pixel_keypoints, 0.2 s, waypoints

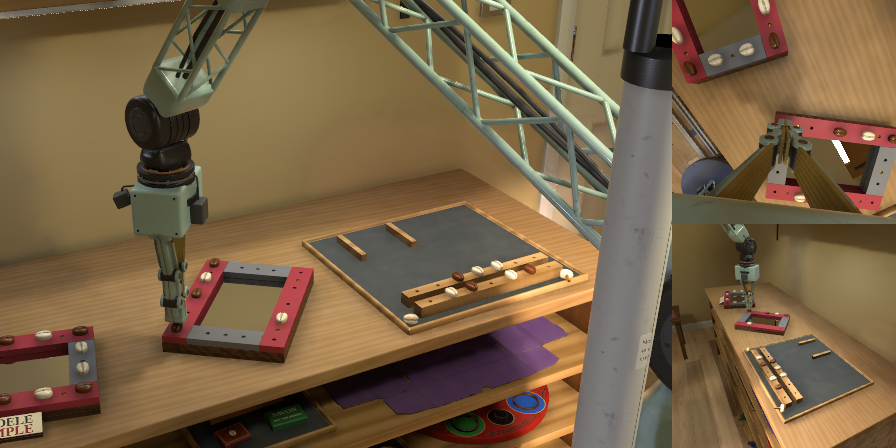R -269 143 1614, -1 90 43, 16 -42 89, 0. Camera 1681, 1 -90 -43

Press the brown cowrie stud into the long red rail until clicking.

R336537502338635502342626502
